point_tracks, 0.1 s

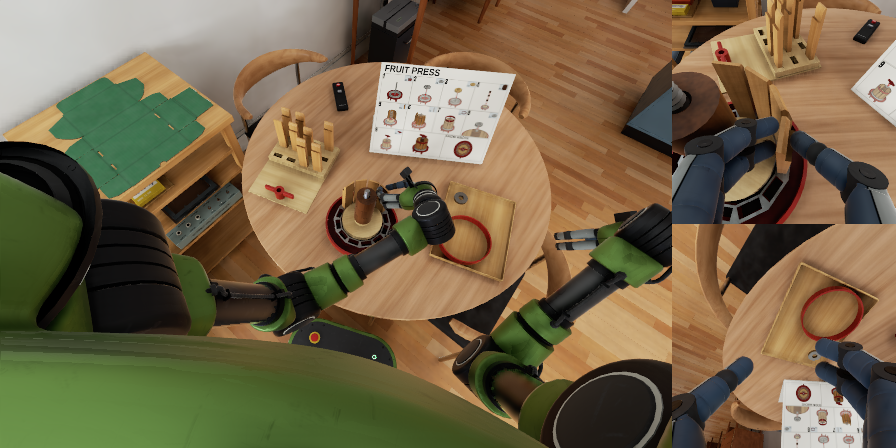R 553 36 666, -3 11 99, -100 8 -4, 55, tips 0 -36 145, 12 36 147, -12 35 147. L 142 -95 821, -52 -22 82, 74 -59 32, 10, tips 0 14 145, 12 -13 146, -12 -14 146. Base. Camera 1619, 0 -43 -90
0: (630.5, 235.0, 0.547)
1: (591.6, 237.2, 0.668)
2: (560.3, 240.1, 0.665)
3: (0.000, -0.036, 0.145)
4: (0.012, 0.036, 0.147)
5: (-0.012, 0.035, 0.147)
10: (417.5, 195.4, 0.722)
11: (389.0, 186.6, 0.825)
12: (381.6, 192.5, 0.816)
13: (0.000, 0.014, 0.145)
14: (0.012, -0.013, 0.146)
15: (-0.012, -0.014, 0.146)
base: (0.000, 0.000, 0.000)

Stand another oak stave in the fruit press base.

0: (630.4, 235.0, 0.547)
1: (591.6, 237.3, 0.668)
2: (560.2, 240.1, 0.665)
3: (0.000, -0.037, 0.145)
10: (421.2, 186.2, 0.691)
11: (391.4, 178.0, 0.795)
12: (383.0, 184.6, 0.784)
13: (0.000, 0.016, 0.145)
14: (0.012, -0.015, 0.146)
